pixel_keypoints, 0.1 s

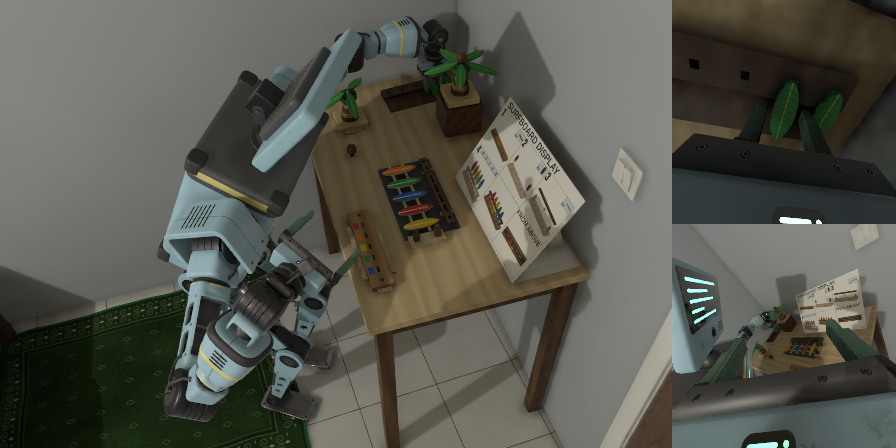R -9 23 1252, 59 -59 54, 76 63 -14, 110. L 343 -478 2212, 11 67 73, 96 -27 10, 44. Base. Camera 1379, -10 -66 -74

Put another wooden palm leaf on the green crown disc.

R457574500470485500520548500 L597250500600293499593295501 B500500500
